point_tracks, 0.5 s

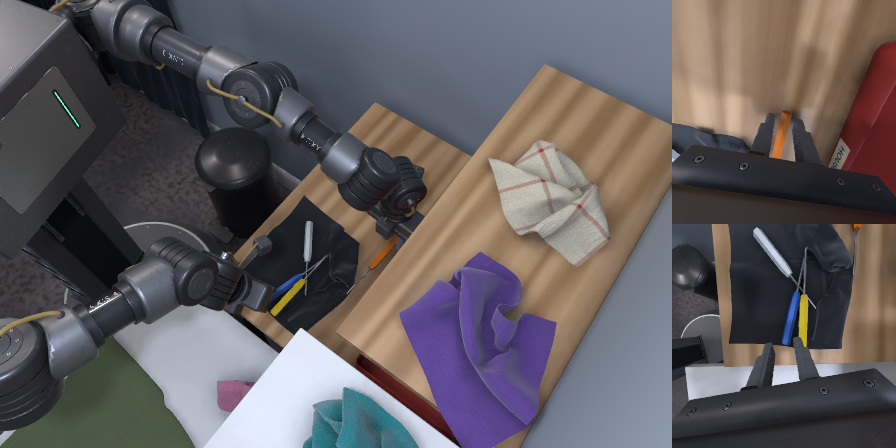R -144 126 1037, 21 19 96, 88 38 -27, 27. L 119 30 1134, 4 48 88, 74 58 -35, 26. Base. Camera 1842, -3 -47 -88
0: (233.7, 284.6, 0.922)
1: (248.0, 284.8, 1.044)
2: (269.1, 295.1, 1.031)
10: (396.3, 208.5, 1.029)
11: (401.6, 244.4, 1.126)
12: (384.3, 231.3, 1.142)
base: (0.000, 0.000, 0.000)

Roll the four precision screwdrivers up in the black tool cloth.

0: (233.5, 284.6, 0.922)
1: (247.9, 284.8, 1.044)
2: (269.0, 295.1, 1.031)
10: (378.6, 201.4, 1.004)
11: (385.6, 236.4, 1.104)
12: (366.3, 225.1, 1.117)
